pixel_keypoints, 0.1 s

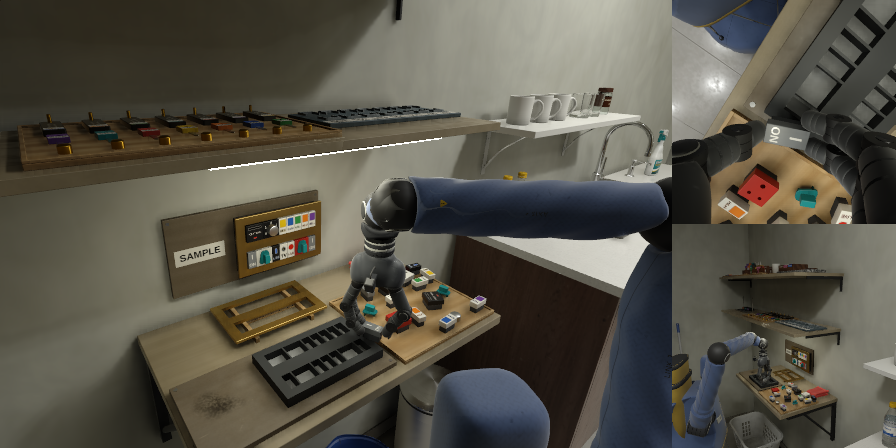R 81 217 855, -2 93 38, -93 -15 32, 36, tips 0 -29 176, 15 26 177, -15 32 178. Base. Camera 602, 2 -93 -38

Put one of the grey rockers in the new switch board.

R533578494538657492521646497t500504499i500499500m500493498 B500500500
